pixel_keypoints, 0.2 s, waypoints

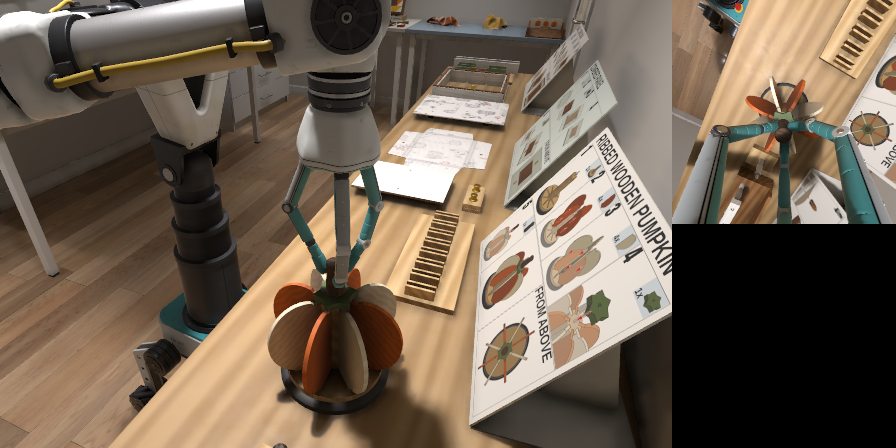R 1 55 524, -1 84 54, 91 23 -34, 17, tips 0 -16 199, 12 6 199, -13 9 200. Camera 1303, 1 -85 -53

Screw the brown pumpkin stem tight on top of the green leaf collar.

R500434501494559503503573498t500510496i486493494m515490493
